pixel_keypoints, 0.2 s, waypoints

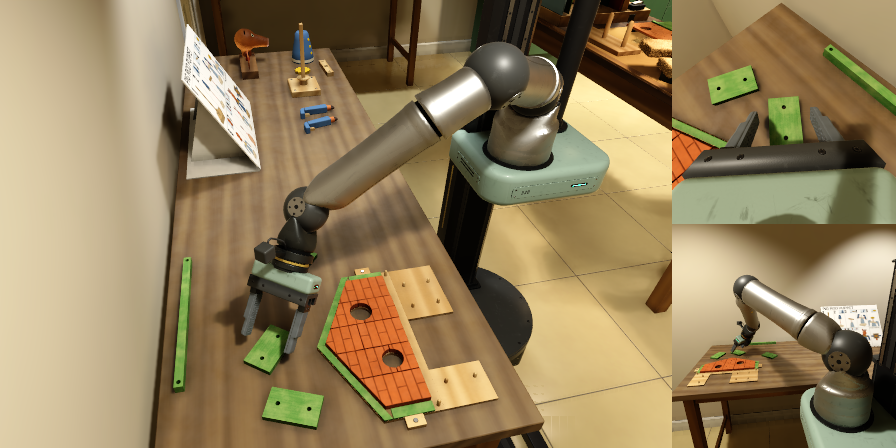R -113 189 799, -29 96 2, -90 -28 34, 74. Base. Camera 690, 0 -77 -63

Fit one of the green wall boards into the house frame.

R453570508
